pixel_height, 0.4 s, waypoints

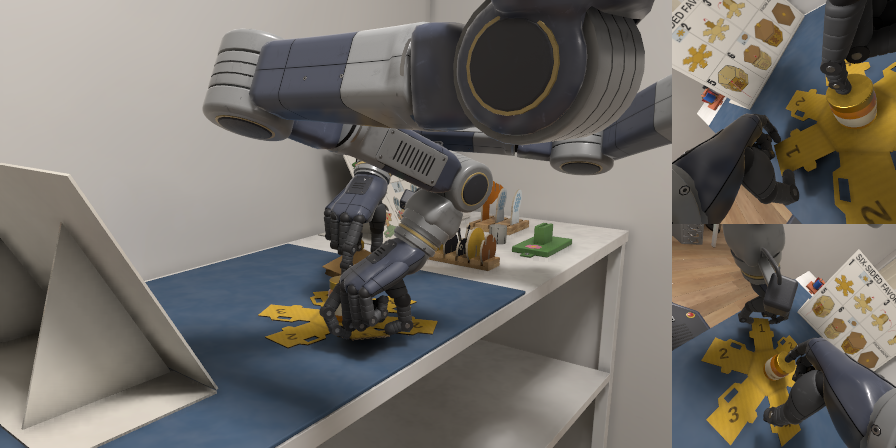R 38 260 932, -1 100 -1, -52 -2 -85, 53, tips 15 0 124, 15 94 125, 6 44 74, -10 40 66, -21 39 59. L 42 319 777, 1 100 -3, 97 0 23, 28, tips 16 -18 107, 16 -78 108, 6 -43 70, -10 -40 62, -21 -39 55. Base. Camera 340, 0 21 98, 100 0 0

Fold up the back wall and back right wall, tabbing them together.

R361266077501500499498t499499500i501496501m500500500r500500499l501500499 L364307058482500496485t500493498i501507498m500500496r500499496l500499497 B501500500
